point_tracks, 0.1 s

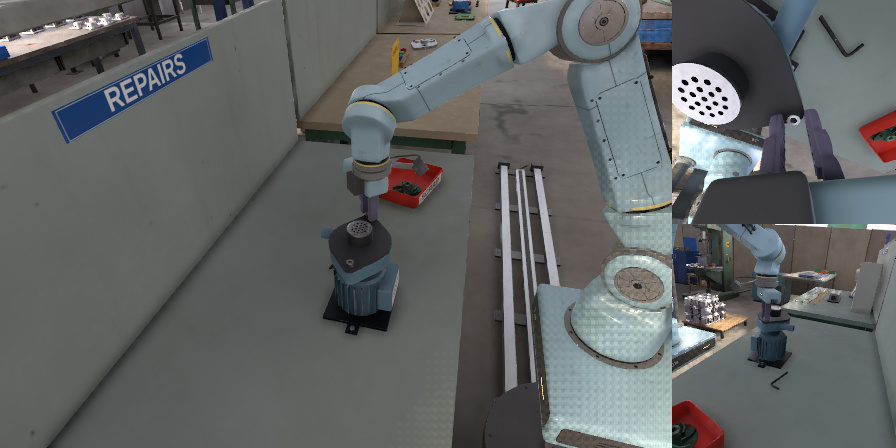R 68 -22 788, 5 80 60, -42 -53 74, 20. Camera 648, -6 -79 -61
0: (370.4, 155.5, 0.716)
1: (375.4, 217.1, 0.774)
2: (365.5, 206.5, 0.803)

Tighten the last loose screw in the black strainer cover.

0: (372.3, 154.7, 0.718)
1: (380.6, 214.3, 0.780)
2: (363.7, 207.4, 0.801)
